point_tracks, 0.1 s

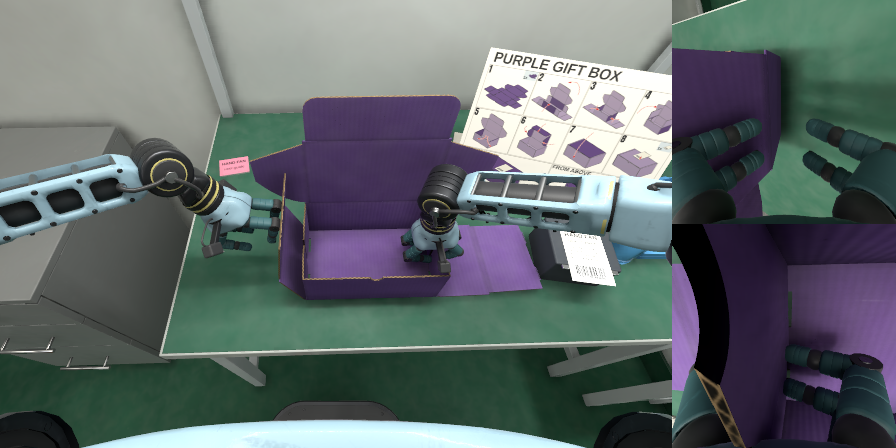R 200 66 703, 14 52 84, -99 10 10, 0, tips 19 -7 109, 19 7 108, -19 5 107, -19 -9 106. L -132 25 611, 47 46 75, -88 27 39, 38, tips 19 27 112, 19 -27 112, -19 -27 112, -19 27 111. Base. Head 0 57. Camera 640, 0 -54 -84
0: (435.0, 224.6, 0.602)
1: (433.2, 253.2, 0.702)
2: (423.7, 254.1, 0.704)
3: (0.019, -0.007, 0.109)
4: (0.019, 0.007, 0.108)
5: (-0.019, 0.005, 0.107)
6: (-0.019, -0.009, 0.106)
10: (216.2, 203.7, 0.521)
11: (252.0, 240.4, 0.622)
12: (276.8, 232.3, 0.600)
13: (0.019, 0.027, 0.112)
14: (0.019, -0.027, 0.112)
15: (-0.019, -0.027, 0.112)
16: (-0.019, 0.027, 0.111)
base: (0.000, 0.000, 0.000)
head: (0.002, 0.996)

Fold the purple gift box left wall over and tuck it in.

0: (435.3, 224.7, 0.603)
1: (433.4, 253.3, 0.702)
2: (423.9, 254.2, 0.704)
3: (0.019, -0.003, 0.107)
4: (0.019, 0.001, 0.104)
5: (-0.019, 0.002, 0.104)
6: (-0.019, -0.005, 0.104)
10: (238.1, 202.2, 0.520)
11: (269.6, 239.3, 0.621)
12: (295.5, 231.3, 0.599)
15: (-0.019, -0.028, 0.112)
